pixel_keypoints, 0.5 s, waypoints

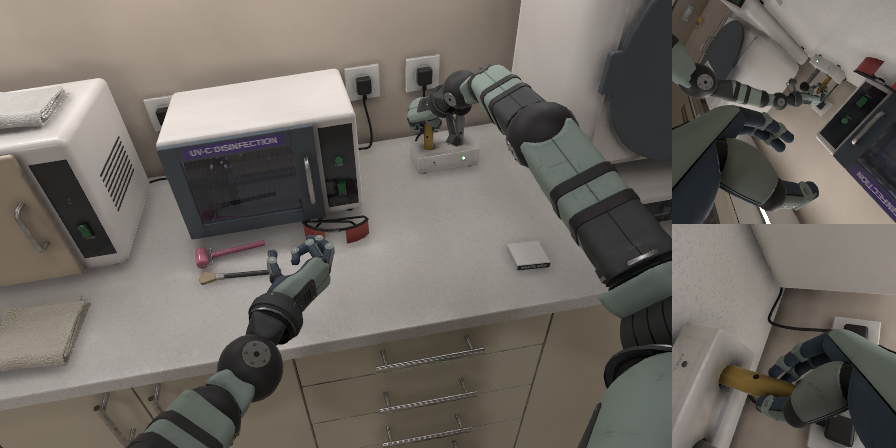R 211 -221 1089, 36 23 90, -89 -19 40, 19, tips 12 21 105, 18 52 106, 3 53 106, -10 46 102. L -61 38 670, -34 -58 74, -94 28 -22, 44, tips 12 -11 104, 20 -67 105, 5 -67 105, -9 -34 55. Camera 642, -10 -77 -63

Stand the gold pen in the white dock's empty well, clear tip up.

R579304482603344480578340488t501490500i499513500m500513500r500518500 L483628499434549498480528500t499501500i500500500m500500500r500500499
